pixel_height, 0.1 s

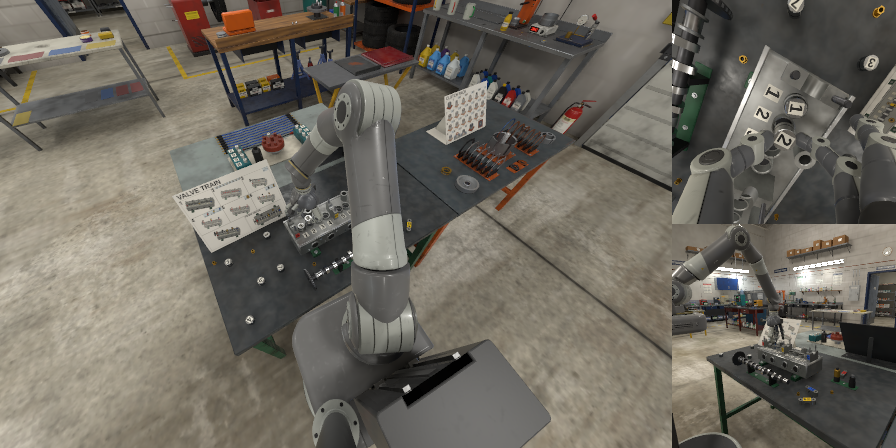R -122 794 597, 0 100 0, -84 0 54, 26, tips 0 -25 175, 30 95 176, 0 24 178, -30 95 176. Base. Head -26 55. Camera 959, 0 82 58, 100 0 0

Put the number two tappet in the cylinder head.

R307217161500500500485t500508497i500499499m500486495r500501500 B500500500 E501500
